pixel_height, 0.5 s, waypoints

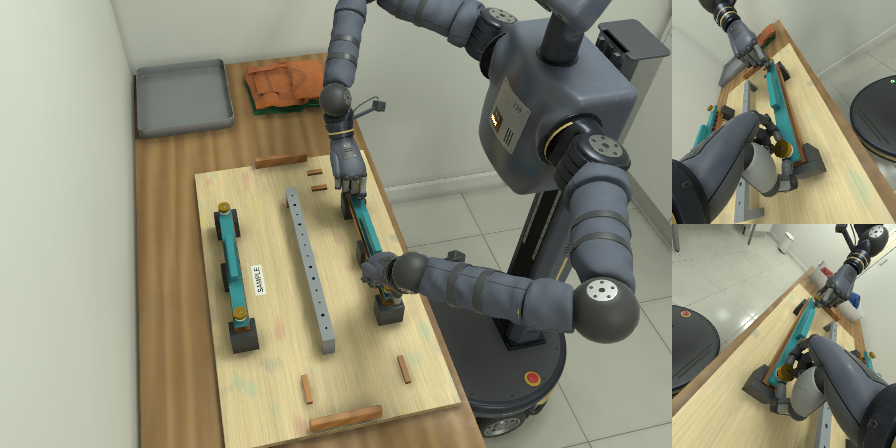R 56 1042 1038, 0 100 0, 31 0 -95, 17, tips 17 25 107, 17 69 108, 6 44 74, -10 40 66, -21 39 60. L 120 1043 747, 0 100 0, 36 0 -93, 18, tips 17 -24 107, 17 -70 108, 6 -44 74, -10 -40 66, -22 -39 60. Base. Camera 1143, 1 75 67, 100 -1 0

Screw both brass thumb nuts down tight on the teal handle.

R354190101499425500500t500499500i500500500m500500500r500501499l500500500 L386289101500425500499t500500500i501501500m500500500r500500500l500500500 B500500500
